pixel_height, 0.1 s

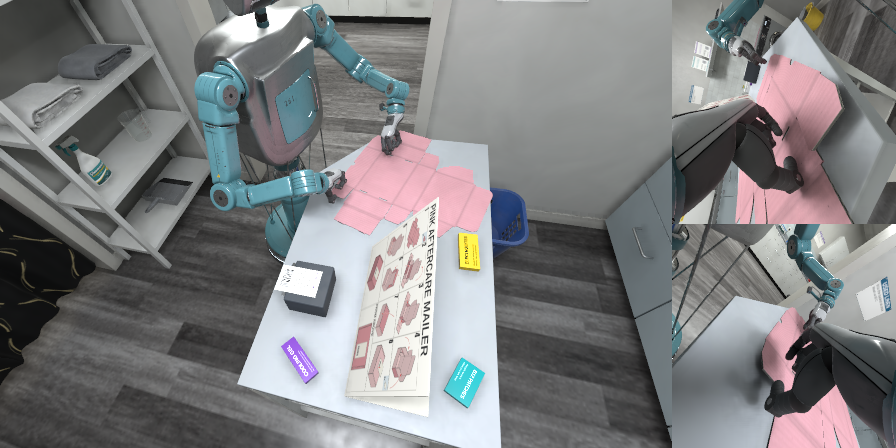R -49 811 728, 28 96 7, 47 -20 86, 24, tips 16 20 107, 17 74 108, 6 44 75. L 164 830 941, 29 90 -31, 55 11 83, 24, tips 16 -19 106, 17 -74 108, 6 -43 74. Base. Camera 833, -6 81 59, 100 8 0

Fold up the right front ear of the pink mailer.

R339194006498501502499t500500500i500500500m500500500 L393151000500500501501t503500501i500500500m500500500 B500500500
